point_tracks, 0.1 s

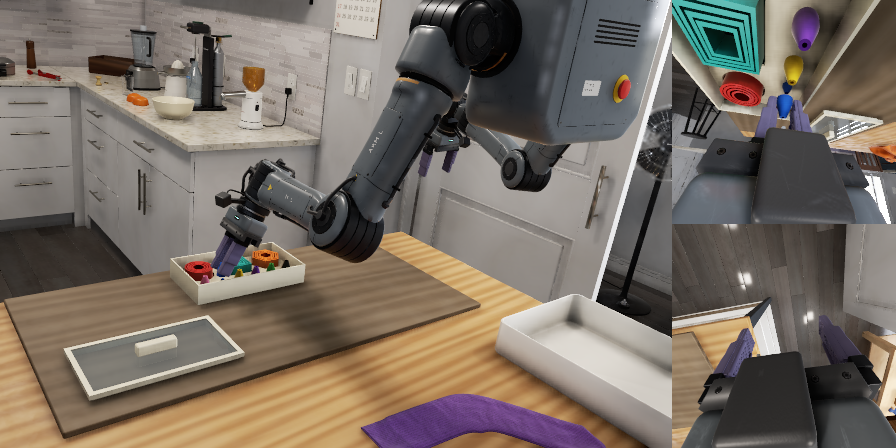R 300 -166 1806, -19 84 50, 79 -17 59, 94. L -240 90 1252, -48 88 2, 59 34 -73, 22. Base. Camera 608, 11 -93 -34
0: (445.3, 132.0, 1.745)
1: (420.7, 170.6, 1.772)
2: (446.8, 166.2, 1.839)
10: (248.0, 215.8, 1.249)
11: (225.6, 269.9, 1.237)
12: (216.6, 262.1, 1.267)
base: (0.000, 0.000, 0.000)

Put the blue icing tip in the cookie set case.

10: (248.5, 217.2, 1.250)
11: (225.5, 270.8, 1.239)
12: (217.8, 264.1, 1.266)
